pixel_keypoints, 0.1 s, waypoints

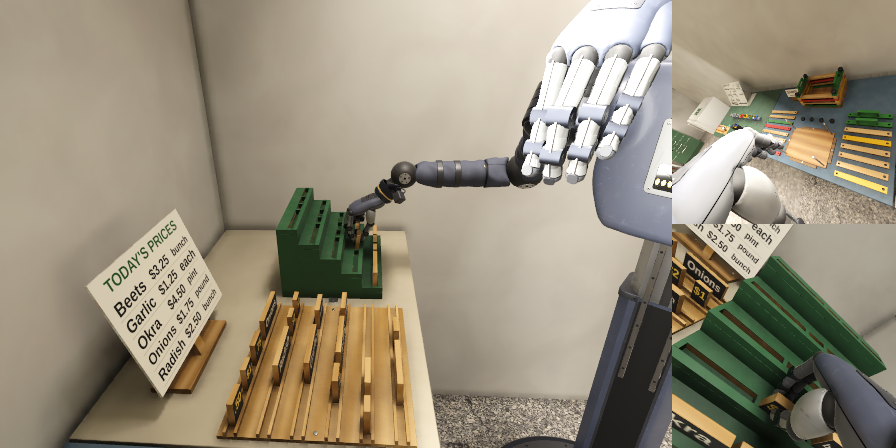R 65 36 1199, -8 89 45, -100 -10 0, 7, tips 15 35 125, 23 58 125, 6 57 125, -10 43 56, -22 42 51. L 205 -66 366, 3 91 41, 72 -31 62, 96, tips 15 12 123, 21 -106 124, 4 -106 125, -13 -107 122, -28 -104 102. Base. Camera 633, -3 -91 -41

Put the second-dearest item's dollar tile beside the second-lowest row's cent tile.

R526461500525518501518517501t500502499i500500499m500500500r500498501l500500500 L759159499
